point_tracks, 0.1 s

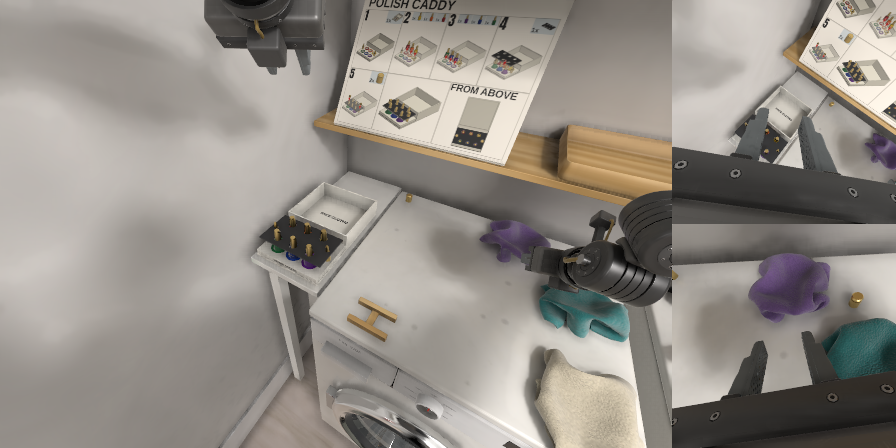R 426 78 589, 20 5 98, 96 19 -20, 40. L -64 -217 380, 4 -4 100, 100 4 -4, 35. Base. Head -3 41. Camera 557, 0 -75 -66
0: (575.0, 265.6, 0.472)
1: (522.8, 257.1, 0.595)
2: (554.6, 263.2, 0.583)
10: (260.5, -6.1, 0.260)
11: (307.7, 62.8, 0.379)
12: (267.2, 62.0, 0.381)
base: (0.000, 0.000, 0.000)
head: (-0.052, 0.720)

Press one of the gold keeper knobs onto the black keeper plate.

0: (586.0, 271.7, 0.483)
1: (535.8, 260.1, 0.607)
2: (567.8, 267.3, 0.592)
10: (260.8, -5.8, 0.260)
11: (307.8, 63.0, 0.379)
12: (267.4, 62.2, 0.381)
head: (-0.051, 0.719)
